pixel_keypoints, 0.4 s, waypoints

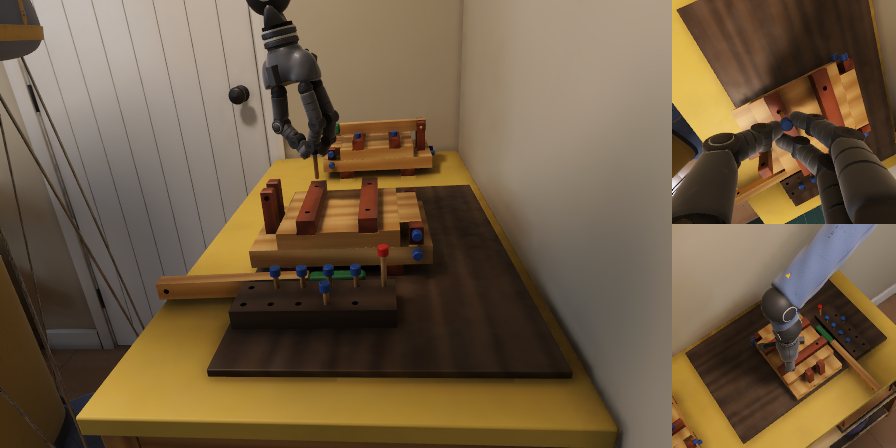R -48 -141 824, 24 90 37, 81 3 -59, 0, tips 0 -12 175, 15 16 179, -15 -1 173. Base. Camera 394, -8 -91 -40

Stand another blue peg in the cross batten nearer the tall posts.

R455291503469390504477389505t500518491i500475489m500494497 B500500500
